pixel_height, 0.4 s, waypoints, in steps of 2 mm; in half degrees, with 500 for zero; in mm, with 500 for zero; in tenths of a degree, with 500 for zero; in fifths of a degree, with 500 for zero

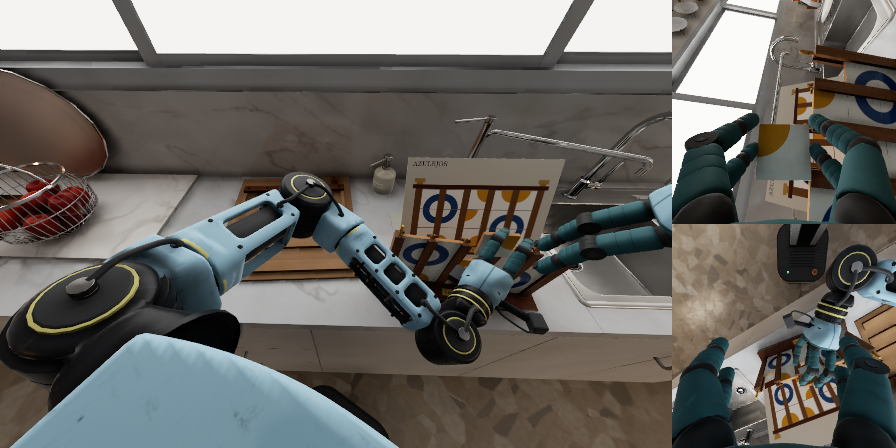R 306 225 117, 0 100 0, -85 0 52, 112, tips 19 -66 131, 19 66 131, -19 66 131, -19 -66 131. L 319 355 241, 74 1 68, 9 99 -11, 51, tips 18 33 131, 19 -34 131, -19 -35 131, -19 35 131. Base. Head 32 49. Camera 1531, 0 75 66, 100 0 0

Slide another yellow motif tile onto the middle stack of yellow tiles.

R617278653i500500500m500500500 L501239586510499498501i500500500m500520496r500480496 B500500500
